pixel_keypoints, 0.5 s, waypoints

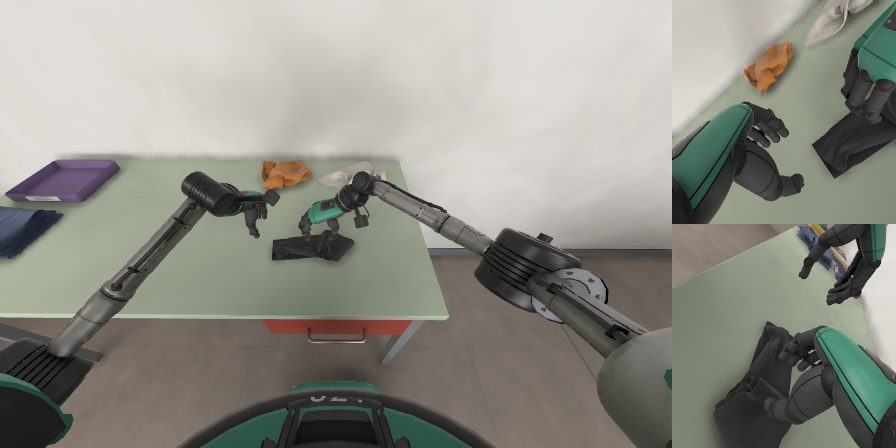R -49 37 664, -11 66 74, -99 -7 -9, 53, tips 15 13 124, 21 80 125, 4 81 125, -13 81 121, -28 83 109. L -207 0 603, 0 67 74, 0 74 -67, 52, tips 15 -13 124, 21 -80 125, 4 -81 125, -13 -81 121, -28 -83 110. Base. Head 0 46. Camera 1389, 0 -66 -75

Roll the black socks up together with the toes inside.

R507464470509511476484506466t500500500i500500500m500500500r500500500l500500500 L410446500420512504426485495t500501500i500500500m500500500r499500500l500500500 B500500500 E500500
